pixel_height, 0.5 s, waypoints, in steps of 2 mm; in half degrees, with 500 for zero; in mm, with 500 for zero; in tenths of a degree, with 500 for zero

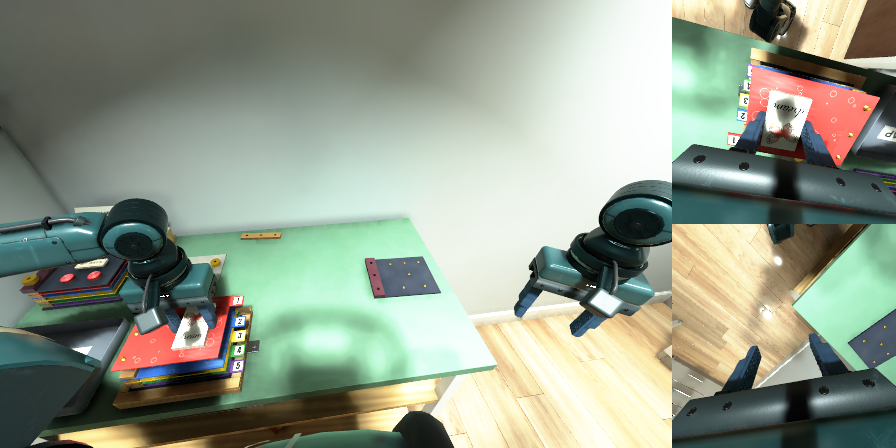R 345 371 233, 0 100 1, -90 0 44, 68. L -248 406 246, 0 100 0, -99 0 -13, 49. Base. Camera 1310, 0 61 79, 100 0 0

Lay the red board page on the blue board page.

L194322451500500500488 B500500500
